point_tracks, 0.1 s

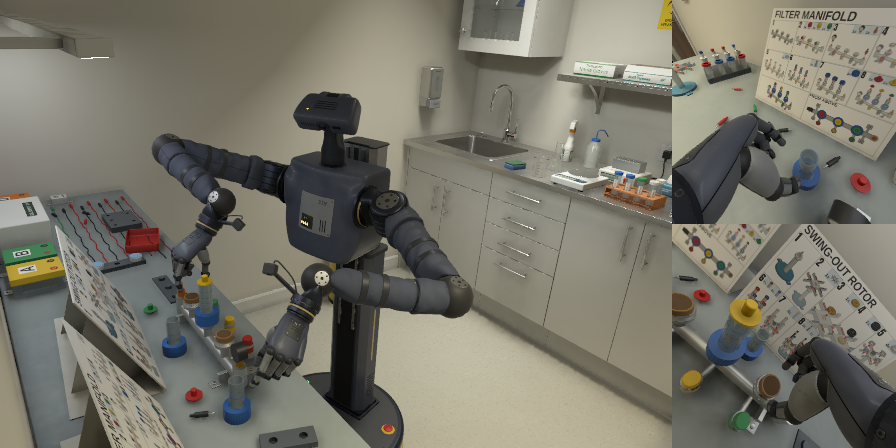R -367 152 1346, -5 93 37, -71 23 -67, 32, tips 15 14 125, 15 79 125, 6 43 75, -10 40 66, -21 39 60. L -160 297 1060, -58 76 30, -1 -38 93, 32, tips 15 -15 124, 15 -79 126, 7 -43 74, -10 -40 66, -21 -39 59. Base. Camera 793, 4 -93 -38
0: (188.8, 239.3, 1.302)
1: (199.9, 279.4, 1.364)
2: (181.9, 285.6, 1.329)
3: (0.015, 0.014, 0.125)
4: (0.015, 0.079, 0.125)
5: (0.006, 0.043, 0.075)
6: (-0.010, 0.040, 0.066)
7: (-0.021, 0.039, 0.060)
10: (288.5, 329.0, 1.025)
11: (256.9, 362.7, 1.084)
12: (253.7, 379.0, 1.036)
13: (0.015, -0.015, 0.124)
14: (0.015, -0.079, 0.126)
15: (0.007, -0.043, 0.074)
16: (-0.010, -0.040, 0.066)
17: (-0.021, -0.039, 0.059)
base: (0.000, 0.000, 0.000)

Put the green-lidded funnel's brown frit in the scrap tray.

0: (188.6, 241.2, 1.304)
1: (199.8, 281.2, 1.366)
2: (181.7, 287.4, 1.331)
5: (0.006, 0.043, 0.074)
6: (-0.010, 0.040, 0.067)
7: (-0.021, 0.039, 0.059)
10: (288.4, 329.1, 1.024)
11: (256.9, 362.8, 1.084)
12: (253.7, 379.1, 1.036)
